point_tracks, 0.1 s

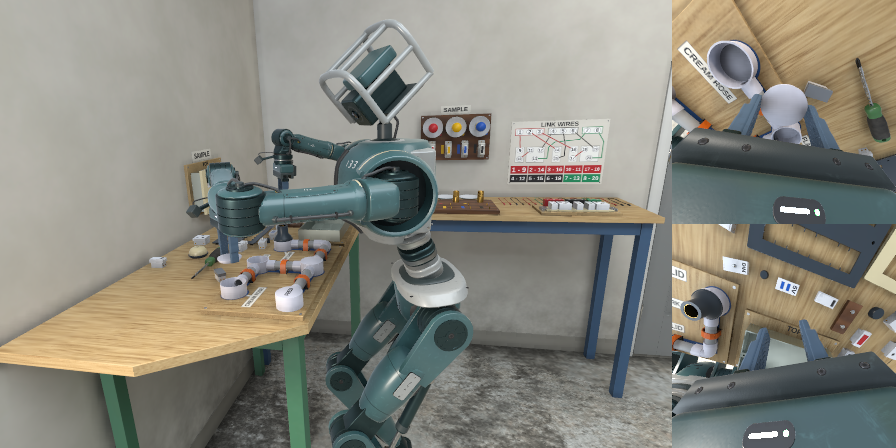R -189 -95 1423, -2 97 24, -37 -23 90, 42. L -279 80 1039, 3 97 26, -58 -19 79, 60. Base. Camera 1277, -4 -96 -26
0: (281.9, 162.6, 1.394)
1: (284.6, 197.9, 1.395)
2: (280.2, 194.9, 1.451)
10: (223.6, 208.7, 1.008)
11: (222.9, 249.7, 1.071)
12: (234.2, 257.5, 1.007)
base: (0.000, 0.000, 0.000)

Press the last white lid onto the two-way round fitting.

10: (240.8, 205.3, 1.049)
11: (240.2, 245.2, 1.109)
12: (250.1, 251.7, 1.053)
